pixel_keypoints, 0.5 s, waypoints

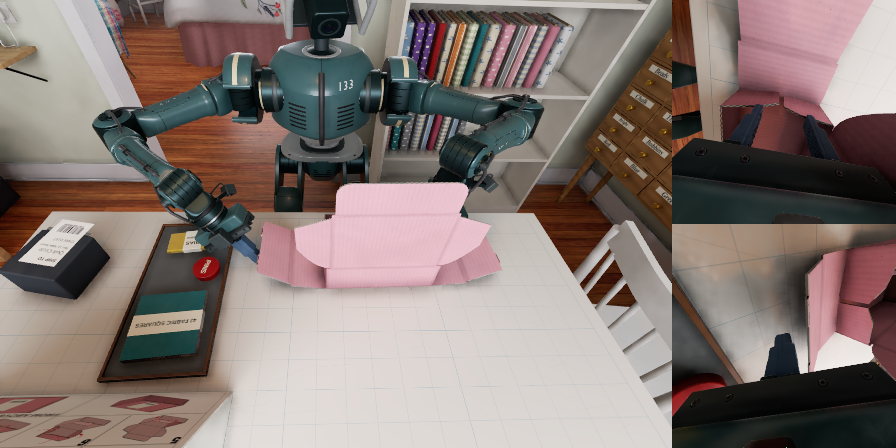R -177 71 680, 53 66 54, 85 -44 -30, 0. L 208 29 664, -2 68 73, 3 73 -68, 58. Base. Camera 584, 3 -68 -74

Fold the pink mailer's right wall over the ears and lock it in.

R396480461422545477444530462 L609462507598543511589505503 B500500500
